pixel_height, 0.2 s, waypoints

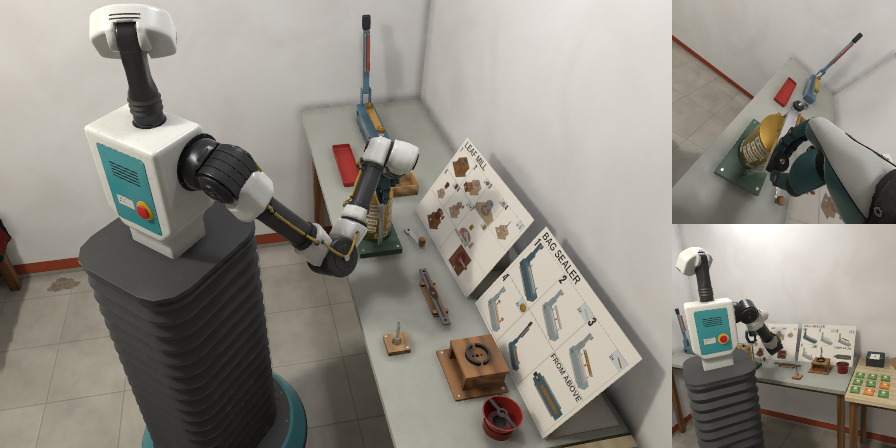R 134 995 1307, 1 100 -1, -18 1 98, 25, tips 15 25 125, 24 65 126, 7 65 126, -9 40 66, -22 39 60. Base. Camera 1215, 0 65 76, 100 0 0

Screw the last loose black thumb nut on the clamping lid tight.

R382194222501557500483t500512496i499494498m499497498r500500497l501500497 B500500500
